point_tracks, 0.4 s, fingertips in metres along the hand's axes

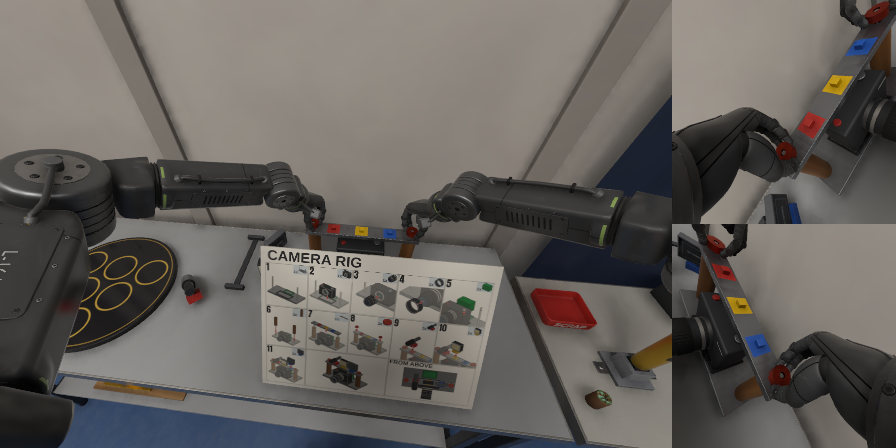R 192 20 675, 1 73 68, -38 -63 68, 21, tips 11 24 104, 20 57 105, 5 57 105, -8 33 50, -18 34 45. L -56 0 695, -2 73 69, -46 60 -65, 20, tips 14 -25 104, 20 -56 105, 5 -59 105, -8 -33 52, -18 -33 47. Base. Camera 1434, 0 -72 -70
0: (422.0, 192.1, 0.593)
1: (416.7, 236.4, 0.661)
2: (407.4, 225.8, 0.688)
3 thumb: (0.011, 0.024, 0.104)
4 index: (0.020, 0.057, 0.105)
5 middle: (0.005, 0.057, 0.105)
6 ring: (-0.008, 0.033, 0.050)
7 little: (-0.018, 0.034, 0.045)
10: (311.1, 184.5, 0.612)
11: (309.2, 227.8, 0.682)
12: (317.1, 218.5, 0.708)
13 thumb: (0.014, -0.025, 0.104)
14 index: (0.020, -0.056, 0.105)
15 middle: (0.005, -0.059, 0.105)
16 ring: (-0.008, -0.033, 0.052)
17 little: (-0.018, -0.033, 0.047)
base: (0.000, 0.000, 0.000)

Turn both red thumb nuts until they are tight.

0: (421.5, 192.4, 0.591)
1: (410.4, 234.2, 0.666)
2: (411.1, 227.0, 0.684)
3 thumb: (0.014, 0.036, 0.100)
4 index: (0.019, 0.050, 0.104)
5 middle: (0.005, 0.050, 0.103)
6 ring: (-0.008, 0.034, 0.048)
7 little: (-0.018, 0.034, 0.044)
10: (309.9, 184.1, 0.611)
11: (307.9, 223.1, 0.693)
12: (317.4, 221.4, 0.697)
13 thumb: (0.014, -0.039, 0.100)
14 index: (0.018, -0.047, 0.103)
15 middle: (0.005, -0.050, 0.102)
16 ring: (-0.008, -0.033, 0.049)
17 little: (-0.018, -0.033, 0.044)
